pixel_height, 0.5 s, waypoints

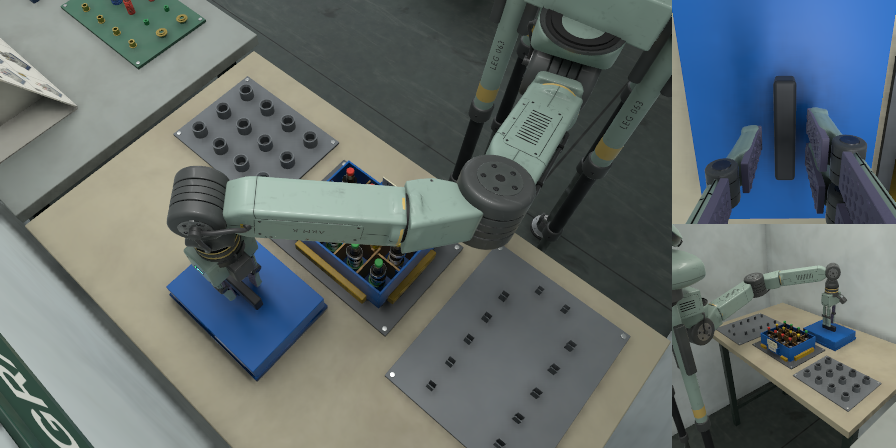R -173 801 329, 1 100 0, 68 -1 73, 31. Base. Camera 890, -2 88 47, 100 2 0

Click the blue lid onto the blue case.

R241288059500500500469 B500500500
